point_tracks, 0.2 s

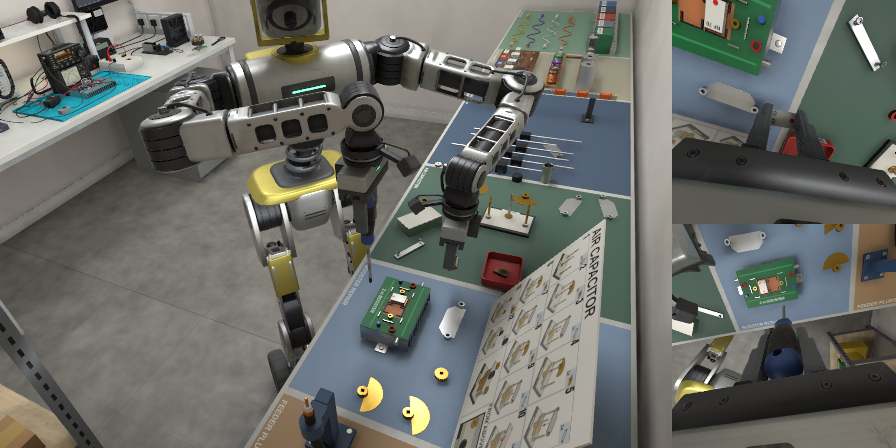R 53 -8 829, 8 79 60, -40 58 -71, 33. L 241 72 1003, 1 79 62, 33 -59 74, 29. Base. Camera 772, -7 -79 -60
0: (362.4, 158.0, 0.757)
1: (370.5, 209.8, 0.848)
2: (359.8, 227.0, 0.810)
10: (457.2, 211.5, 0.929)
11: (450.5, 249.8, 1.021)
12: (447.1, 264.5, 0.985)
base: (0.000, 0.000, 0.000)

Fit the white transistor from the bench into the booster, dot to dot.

0: (362.3, 157.9, 0.756)
1: (369.5, 211.2, 0.844)
2: (360.8, 225.2, 0.814)
10: (452.0, 212.8, 0.923)
11: (442.3, 259.0, 0.997)
12: (443.3, 264.9, 0.980)
